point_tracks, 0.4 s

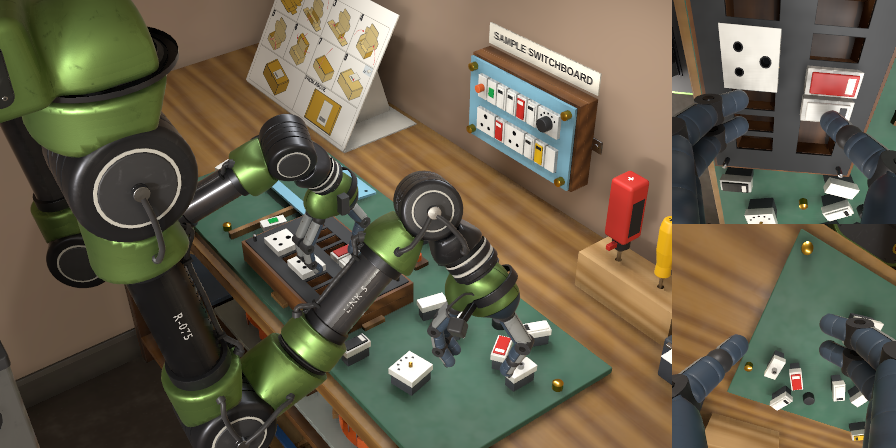R 183 173 1175, 6 81 59, -91 -21 37, 56, tips 0 -37 146, 12 36 147, -12 36 147. L -4 48 1481, 2 82 58, 84 -32 43, 56, tips 0 37 146, 12 -36 147, -12 -36 147. Base. Camera 1006, -6 -81 -59
0: (480.7, 285.8, 1.105)
1: (506.1, 365.1, 1.161)
2: (449.1, 349.7, 1.190)
3: (0.000, -0.037, 0.146)
4: (0.012, 0.036, 0.147)
5: (-0.012, 0.036, 0.147)
10: (330.7, 190.6, 1.412)
11: (352.2, 244.8, 1.497)
12: (312.6, 260.6, 1.465)
13: (0.000, 0.037, 0.146)
14: (0.012, -0.036, 0.147)
15: (-0.012, -0.036, 0.147)
base: (0.000, 0.000, 0.000)

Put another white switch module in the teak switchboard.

0: (481.9, 271.2, 1.091)
1: (507.6, 352.3, 1.147)
2: (449.6, 336.8, 1.176)
10: (330.1, 177.6, 1.399)
11: (351.8, 233.1, 1.484)
12: (311.8, 248.9, 1.451)
